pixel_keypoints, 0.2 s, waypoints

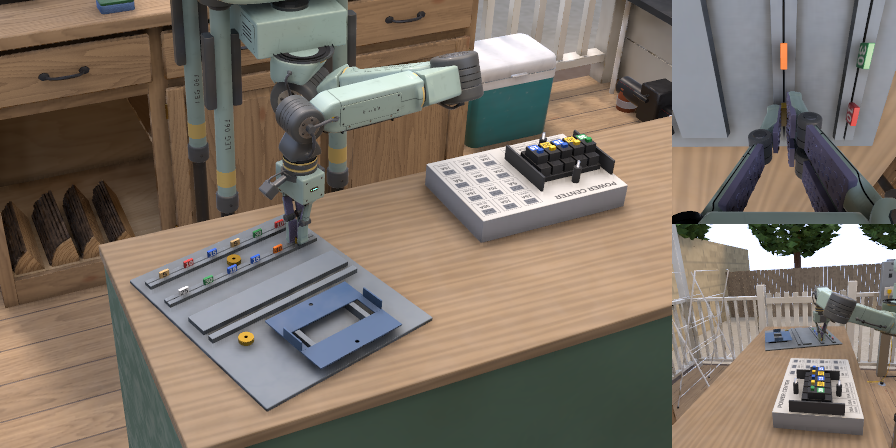R -69 18 1939, -2 82 57, -63 -45 63, 4. Base. Camera 2005, 2 -83 -56

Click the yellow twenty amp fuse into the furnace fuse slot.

R463430499466513500460506498 B500500500
